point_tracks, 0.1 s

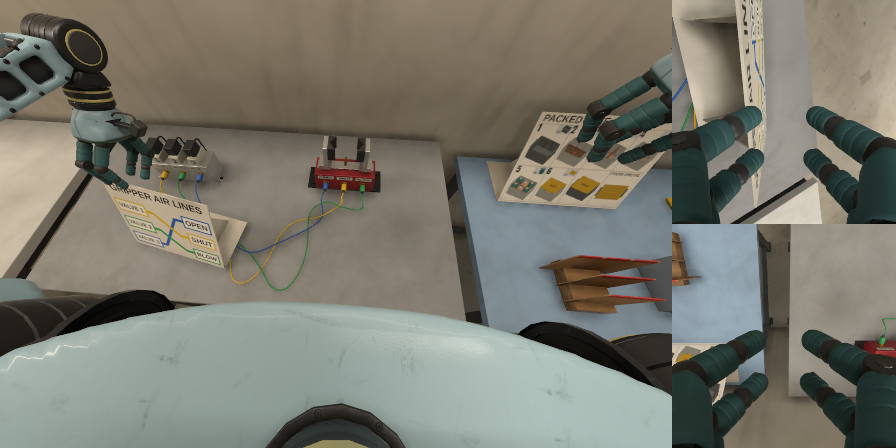R 383 -112 317, 0 43 90, -100 -7 3, 24, tips 19 -20 131, 19 20 131, -19 20 131, -19 -20 131. L -444 -102 479, -15 79 60, -25 56 -79, 31, tips 19 23 131, 19 -23 131, -19 -23 131, -19 24 131. Base. Camera 1507, 0 -43 -90
0: (750.7, 45.2, 0.209)
1: (625.2, 143.9, 0.316)
2: (592.5, 142.1, 0.318)
3: (0.019, -0.020, 0.131)
4: (0.019, 0.020, 0.131)
5: (-0.019, 0.020, 0.131)
6: (-0.019, -0.020, 0.131)
10: (97.9, 113.9, 0.407)
11: (112.8, 179.8, 0.459)
12: (136.4, 170.5, 0.499)
13: (0.019, 0.023, 0.131)
14: (0.019, -0.023, 0.131)
15: (-0.019, -0.023, 0.131)
16: (-0.019, 0.024, 0.131)
base: (0.000, 0.000, 0.000)

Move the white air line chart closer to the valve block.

0: (751.9, 45.2, 0.208)
1: (625.7, 144.0, 0.316)
2: (592.8, 142.2, 0.317)
3: (0.019, -0.019, 0.130)
4: (0.019, 0.021, 0.131)
5: (-0.019, 0.021, 0.131)
10: (69.8, 113.5, 0.371)
11: (88.9, 185.3, 0.422)
12: (116.8, 174.9, 0.463)
14: (0.019, -0.024, 0.131)
16: (-0.019, 0.023, 0.131)
base: (0.000, 0.000, 0.001)
